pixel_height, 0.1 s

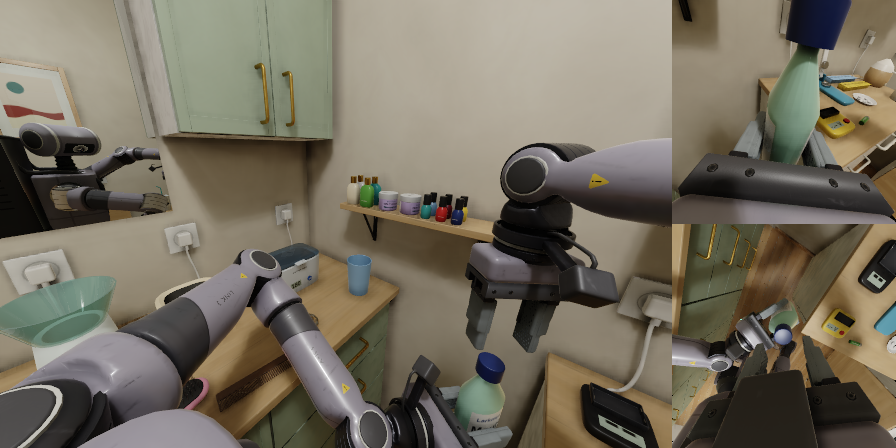R 217 233 234, 0 100 0, 100 0 -7, 52. L 230 395 239, 94 23 26, 26 1 -97, 48. Head 43 18. Camera 474, 0 31 95, 100 0 0

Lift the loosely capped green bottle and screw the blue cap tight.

R496347221500500500500 L482414080500500500494
